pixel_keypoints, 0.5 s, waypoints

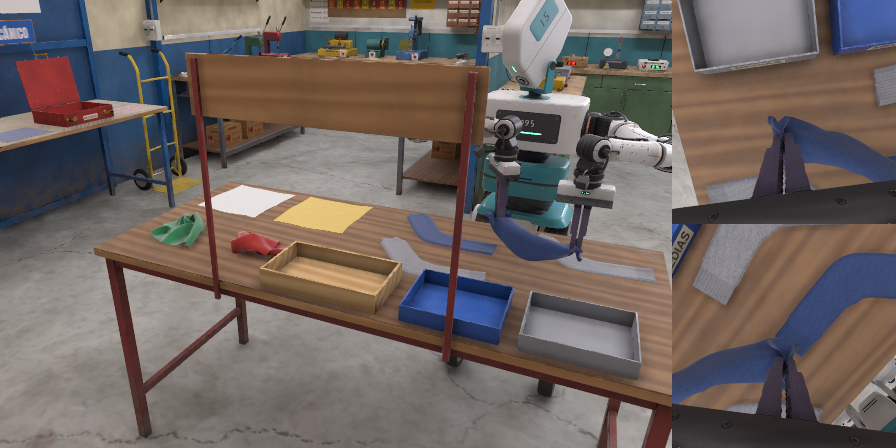R 494 -35 1593, 3 92 39, -4 -39 92, 6. L 628 55 1382, 1 92 38, -90 -16 40, 4. Base. Camera 1523, 0 -92 -39

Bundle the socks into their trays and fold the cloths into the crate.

R610404569609461566606455570 L675439583667498580673499582 B500500500
